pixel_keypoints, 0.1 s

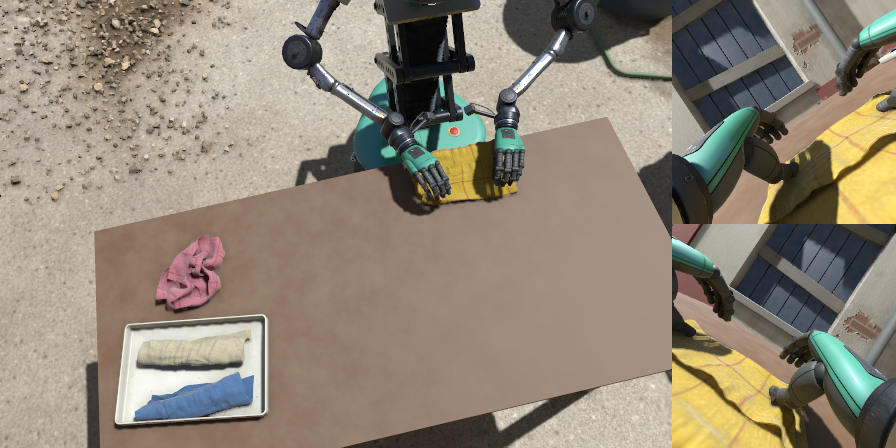R 282 -94 1476, 45 84 30, 24 21 -95, 47, tips 16 17 124, 21 78 125, 4 79 125, -12 79 122, -28 81 110. L 436 -123 1477, -7 95 29, 9 -29 95, 46, tips 15 -17 125, 21 -79 125, 4 -78 126, -13 -79 122, -28 -81 109. Base. Camera 2154, -7 -42 -91

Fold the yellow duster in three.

R586394498599449500610456495t499497500r500499500l500500500 L667368499658430501662440496t499502500r500500500l500500500 B500500500
